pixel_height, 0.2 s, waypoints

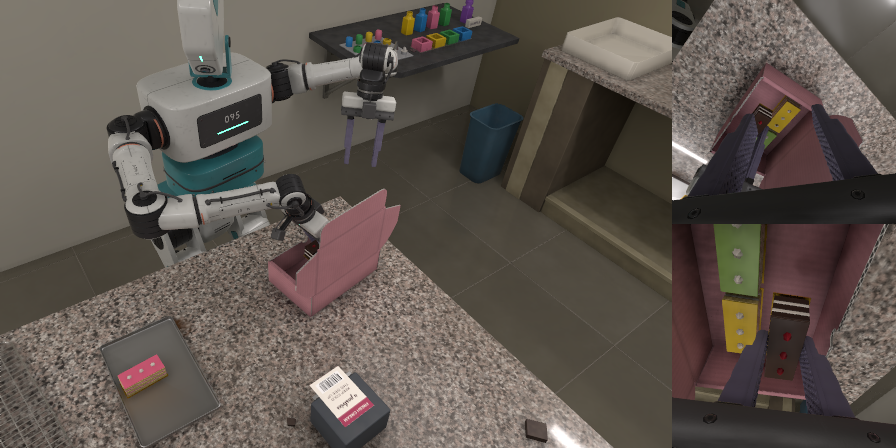R 22 962 985, 30 91 30, -70 0 71, 34. L 112 782 1119, -5 97 -24, 100 5 -3, 60. Base. Camera 1044, 4 67 74, 100 -6 0

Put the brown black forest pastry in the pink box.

R325249045500500499497 L359159262 B500500500
